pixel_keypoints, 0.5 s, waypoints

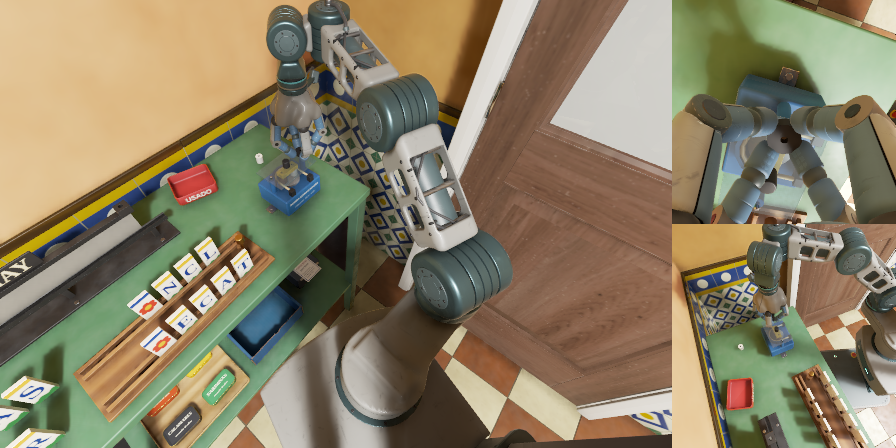R -86 -180 770, 0 59 81, 38 75 -54, 21, tips 0 -20 156, 20 0 157, 0 20 157, -20 0 157. Base. Camera 636, 0 -59 -81

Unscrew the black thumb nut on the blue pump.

R459321499466377503461398494t500496500i506500500m500506500r495500500 B500500500
